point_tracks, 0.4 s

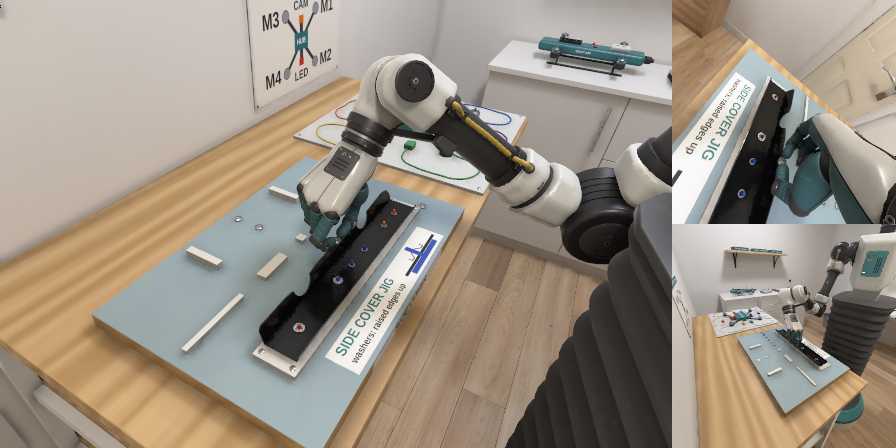R -4 26 609, -11 75 65, -63 46 -63, 2, tips 18 34 106, 18 58 108, 7 45 63, -10 42 57, -22 42 51. Base. Camera 459, 4 -79 -61
0: (342.5, 171.1, 0.531)
1: (337.2, 237.9, 0.616)
2: (327.5, 245.3, 0.602)
3: (0.018, 0.034, 0.106)
4: (0.018, 0.058, 0.108)
5: (0.007, 0.045, 0.063)
6: (-0.010, 0.042, 0.057)
7: (-0.022, 0.042, 0.051)
base: (0.000, 0.000, 0.000)

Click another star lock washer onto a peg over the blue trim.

0: (359.0, 186.4, 0.535)
1: (351.4, 251.3, 0.619)
2: (343.2, 258.6, 0.606)
3: (0.018, 0.040, 0.103)
4: (0.019, 0.052, 0.104)
6: (-0.010, 0.042, 0.056)
7: (-0.021, 0.042, 0.052)
